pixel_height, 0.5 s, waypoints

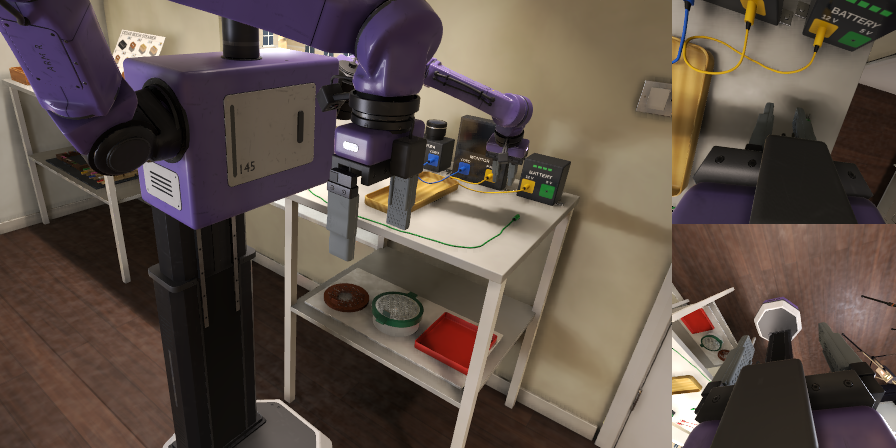R 53 243 475, 0 100 0, -66 0 -75, 94. L 479 439 1211, 20 93 30, 83 0 -56, 29. Base. Camera 537, 2 45 89, 100 -5 0

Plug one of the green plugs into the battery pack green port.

R372229294 L502176097 B500500441
